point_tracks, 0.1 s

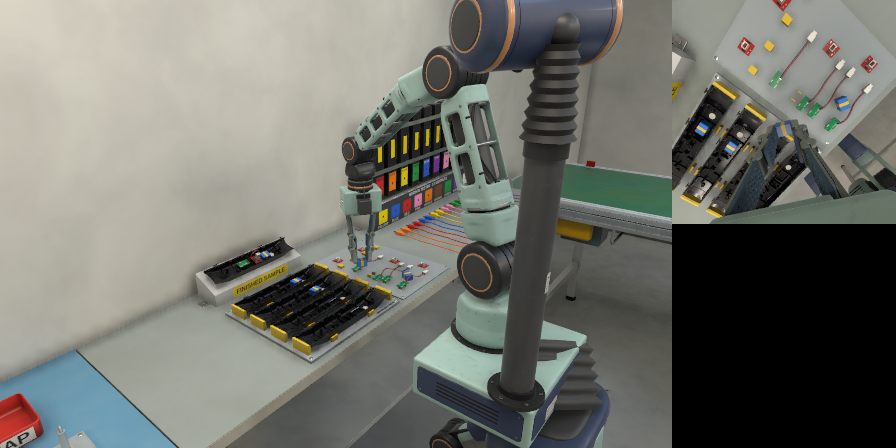R 67 78 1290, 3 93 37, 98 -10 17, 25. Base. Camera 1448, -3 -93 -37
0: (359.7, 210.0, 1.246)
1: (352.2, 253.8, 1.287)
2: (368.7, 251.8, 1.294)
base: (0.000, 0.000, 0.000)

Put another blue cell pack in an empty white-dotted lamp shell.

0: (353.1, 214.1, 1.220)
1: (347.4, 258.9, 1.259)
2: (360.0, 256.5, 1.270)
